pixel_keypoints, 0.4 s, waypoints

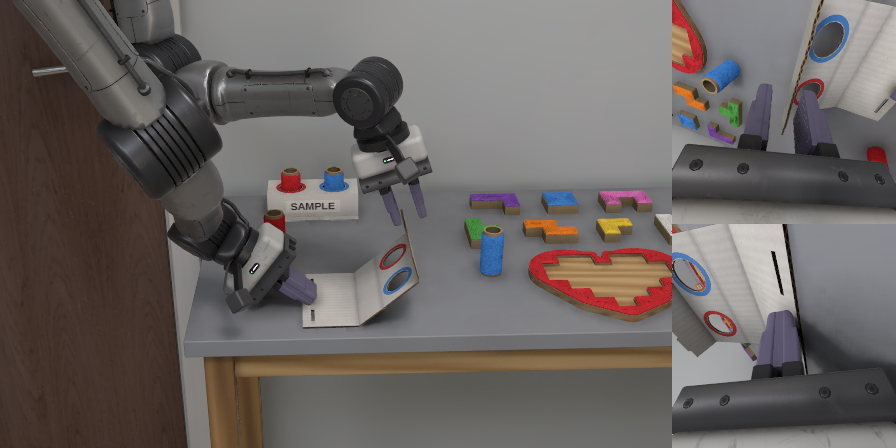R -41 94 1378, 80 53 27, -59 74 33, 0. L 96 -21 1329, 32 85 41, -95 30 11, 24. Base. Camera 685, -1 -91 -42

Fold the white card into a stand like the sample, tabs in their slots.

R400538501475597501465615502 L598367505571492503619490508 B500500500
